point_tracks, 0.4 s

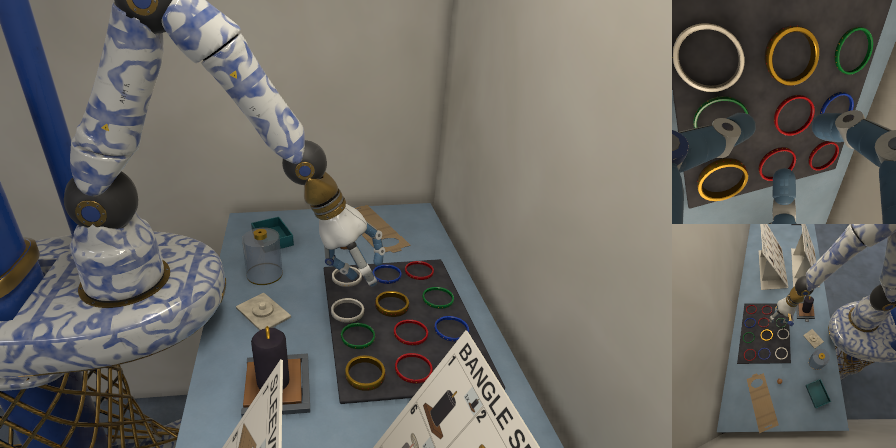R 59 89 921, 44 76 47, 86 -21 -47, 46, tips 0 -31 147, 27 16 146, -27 16 146. Base. Camera 673, -2 -87 -50
0: (338.1, 221.7, 0.865)
1: (350.4, 272.3, 0.937)
2: (381.2, 266.6, 0.906)
3: (0.000, -0.031, 0.147)
4: (0.027, 0.016, 0.146)
5: (-0.027, 0.016, 0.146)
base: (0.000, 0.000, 0.000)

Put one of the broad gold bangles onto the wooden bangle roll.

0: (357.0, 226.1, 0.889)
1: (353.3, 274.6, 0.974)
2: (399.3, 275.8, 0.922)
3: (0.000, -0.049, 0.147)
4: (0.042, 0.024, 0.146)
5: (-0.042, 0.024, 0.147)
